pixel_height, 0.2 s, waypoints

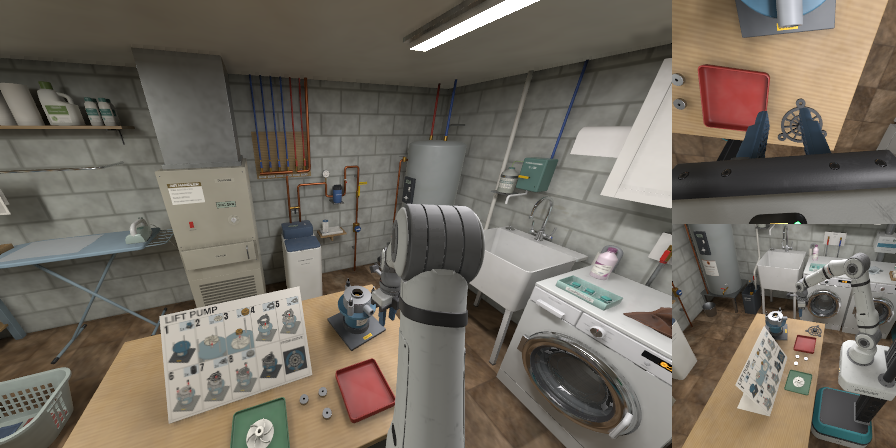R 168 574 558, 0 100 0, 85 0 53, 33. Base. Camera 780, 0 39 92, 100 0 0

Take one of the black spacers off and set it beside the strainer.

R373304231500500500500 B500500500
